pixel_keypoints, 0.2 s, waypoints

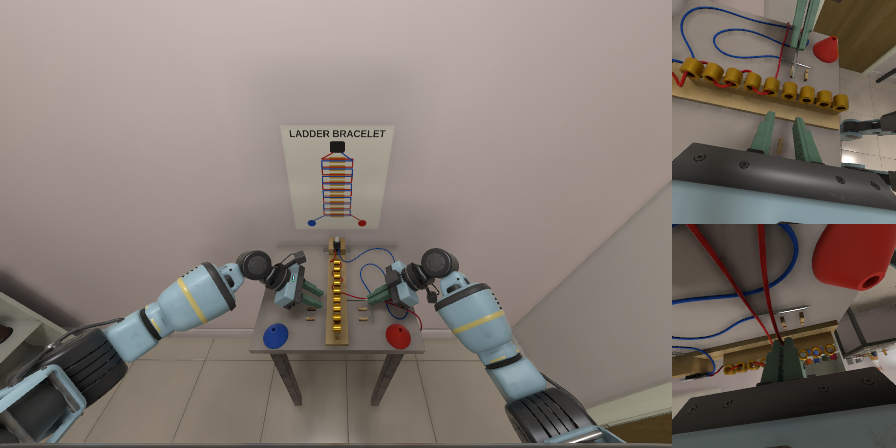R 103 211 629, -70 55 45, 1 64 -77, 3. L -50 210 631, 71 54 45, 0 64 -77, 26. Base. Head 0 40. Camera 621, 0 -77 -64

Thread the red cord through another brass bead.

R571582500535607495536614505 L447582500481621500482599500 B500500500
